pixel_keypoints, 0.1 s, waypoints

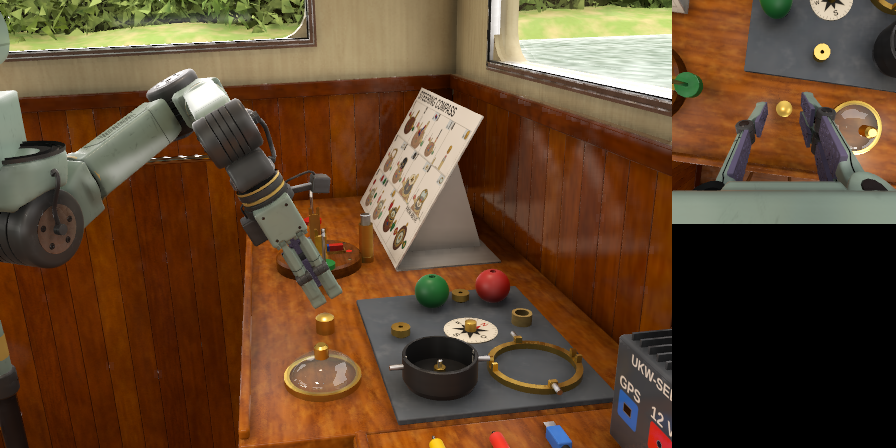R -25 83 920, 46 80 39, 25 30 -92, 42. Base. Camera 1266, -4 -95 -32

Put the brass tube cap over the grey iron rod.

R440489503478579502487604502 B500500500
